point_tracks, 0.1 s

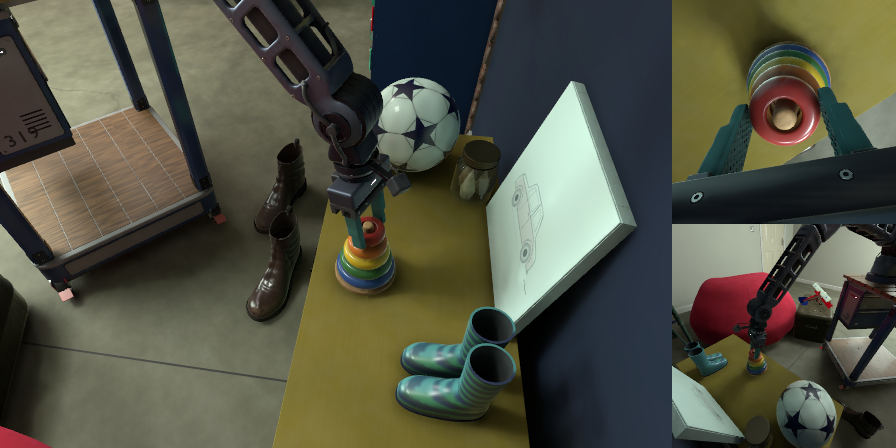R 56 8 774, 18 73 66, -55 63 -54, 56. Camera 1187, -1 -66 -75
0: (357.7, 170.6, 0.695)
1: (379.3, 213.6, 0.795)
2: (356.1, 242.2, 0.753)

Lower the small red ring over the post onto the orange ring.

0: (357.4, 174.3, 0.701)
1: (376.9, 219.2, 0.797)
2: (358.3, 242.3, 0.763)
